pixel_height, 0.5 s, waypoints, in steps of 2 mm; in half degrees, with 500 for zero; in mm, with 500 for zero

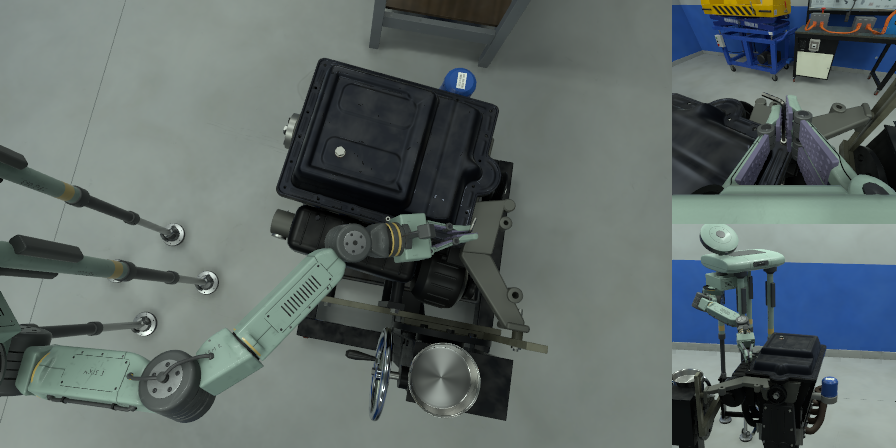R 249 874 130, 94 33 12, 12 1 -99, 4. Camera 1885, 0 99 17, 100 0 0

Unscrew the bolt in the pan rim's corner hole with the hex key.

R463233505499464499496
